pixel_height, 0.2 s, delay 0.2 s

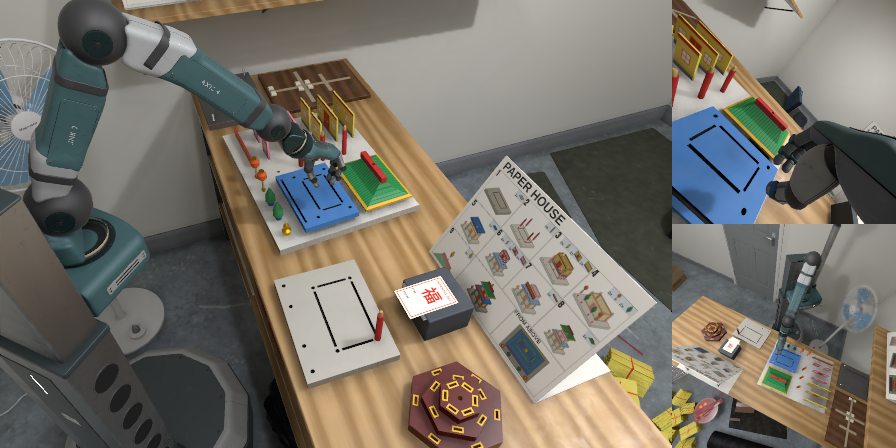R -21 776 903, 3 100 -1, 90 -2 44, 22, tips 15 28 124, 24 65 125, 6 66 125. Base. Camera 928, 1 72 70, 100 -1 0

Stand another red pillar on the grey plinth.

R310153153500481502501t500500500i500500500m500500500 B500500500
